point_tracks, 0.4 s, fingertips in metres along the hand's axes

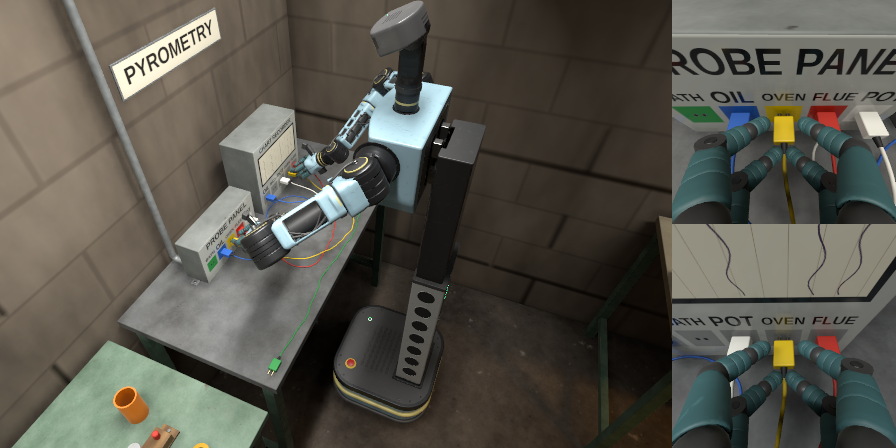R -155 -214 1735, -72 23 65, 39 -64 66, 26, tips 19 -21 131, 19 21 131, -19 9 131, -19 -9 131. L -319 56 1462, -71 22 67, 41 -64 65, 27, tips 19 21 131, 19 -22 131, -19 -8 132, -19 9 132. Base. Camera 1988, -1 -71 -70
0: (317.2, 160.0, 1.656)
1: (293.9, 173.1, 1.720)
2: (299.1, 166.6, 1.750)
3 thumb: (0.019, -0.021, 0.131)
4 index: (0.019, 0.021, 0.131)
5 middle: (-0.019, 0.009, 0.131)
6 ring: (-0.019, -0.009, 0.131)
10: (261.9, 232.1, 1.382)
11: (244.6, 234.9, 1.477)
12: (237.0, 244.0, 1.447)
13 thumb: (0.019, 0.021, 0.131)
14 index: (0.019, -0.022, 0.131)
15 middle: (-0.019, -0.008, 0.132)
16 ring: (-0.019, 0.009, 0.132)
base: (0.000, 0.000, 0.000)

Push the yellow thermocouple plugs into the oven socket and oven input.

0: (314.1, 159.1, 1.660)
1: (290.9, 172.1, 1.723)
2: (296.1, 165.7, 1.753)
5 middle: (-0.019, -0.008, 0.122)
6 ring: (-0.019, 0.009, 0.121)
10: (258.0, 231.1, 1.386)
11: (241.0, 233.9, 1.482)
12: (233.3, 243.0, 1.452)
14 index: (0.019, -0.021, 0.131)
15 middle: (-0.019, 0.008, 0.124)
16 ring: (-0.019, -0.010, 0.123)
